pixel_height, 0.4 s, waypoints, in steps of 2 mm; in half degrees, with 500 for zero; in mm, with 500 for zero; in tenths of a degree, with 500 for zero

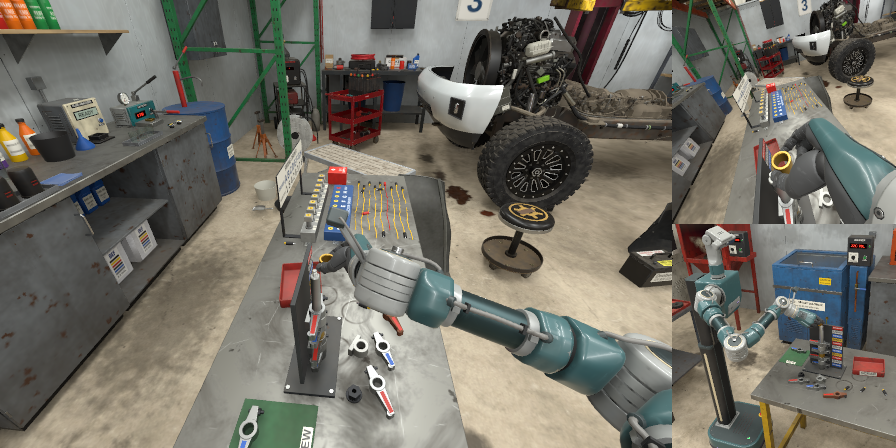R -18 382 452, -65 64 40, 51 -2 86, 14, tips 16 27 124, 16 67 125, 7 45 62, -10 43 56, -22 42 51. Base. Camera 1508, 0 55 84, 100 0 0

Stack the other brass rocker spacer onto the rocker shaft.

R314268551499500500486t502516495i502483495m500499501r501499501l501499501 B500500500
